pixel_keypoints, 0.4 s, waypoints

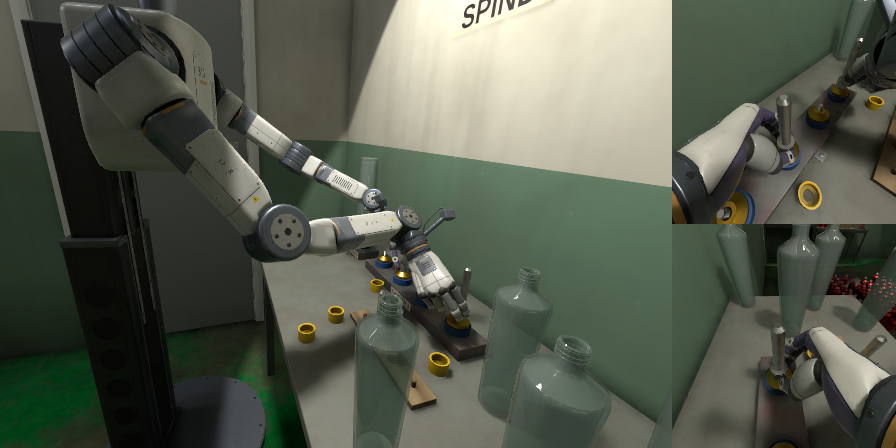R 266 184 661, 52 82 23, -4 29 -96, 15, tips 7 33 121, 23 63 126, 6 62 125, -10 43 56, -22 42 51. L 194 120 870, -14 95 -27, -98 -9 19, 18, tips 16 -31 124, 24 -63 125, 5 -66 124, -10 -43 56, -22 -41 51. Base. Camera 1166, 4 -95 -30

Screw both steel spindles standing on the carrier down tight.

R597562492617617507626634489t502490501i502509500m500509500r500500501l501499501 L570501502559560501576562501t500509501i500491500m500492501r500502501l501501500 B500500500
